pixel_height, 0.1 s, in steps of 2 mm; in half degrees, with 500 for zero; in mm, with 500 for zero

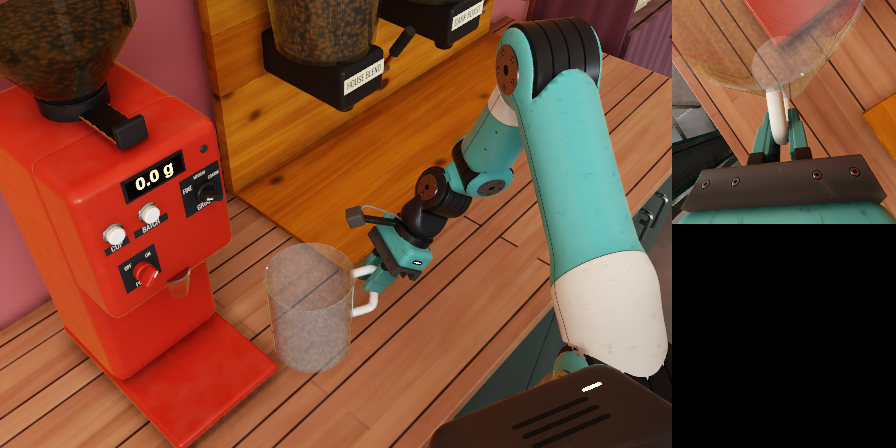R 61 809 702, -53 82 -20, -35 -1 94, 14. Camera 1863, 0 70 72, 100 0 0

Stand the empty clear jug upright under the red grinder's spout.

R347293529499514500495
